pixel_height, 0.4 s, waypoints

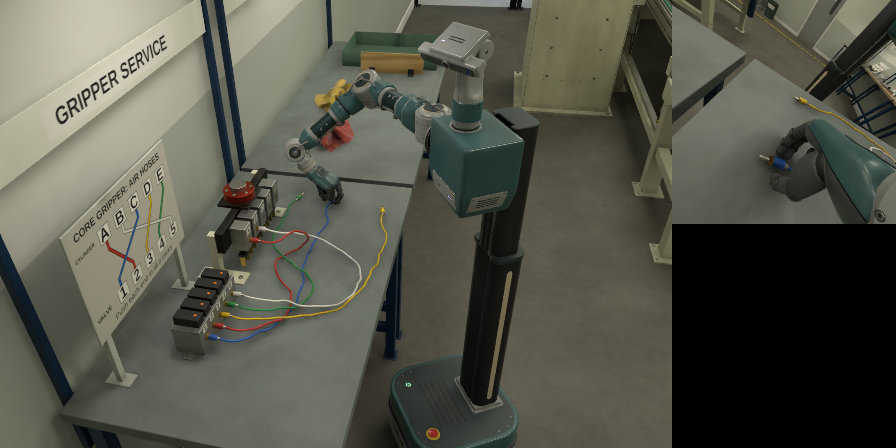R -65 1148 1758, 4 100 6, 93 -1 -37, 28, tips 15 25 124, 24 68 125, 6 68 125, -10 40 66, -22 39 60. Base. Camera 1164, -2 58 81, 100 4 0

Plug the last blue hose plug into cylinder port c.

R329198013500500500494t500505500i500495500m500496500r500500499l500500500 B500500500
